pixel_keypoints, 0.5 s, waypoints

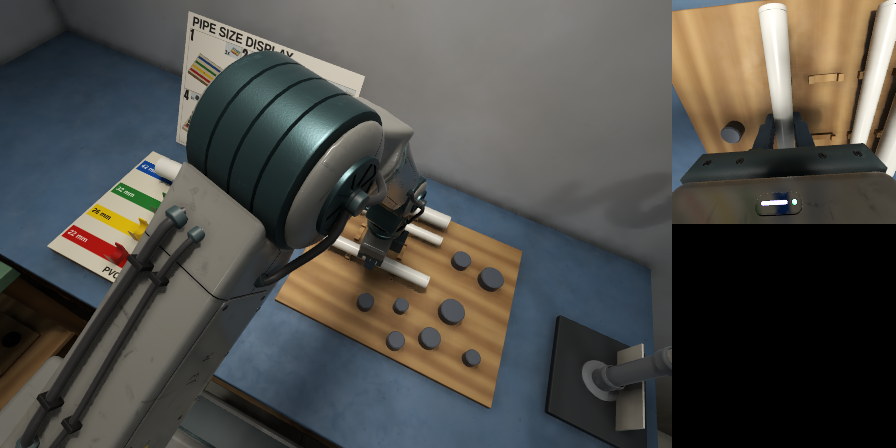R 76 69 742, -9 55 83, 43 -73 53, 25. Base. Camera 1493, 9 -55 -83

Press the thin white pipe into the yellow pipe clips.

R509468418500530438504518421 B500500500
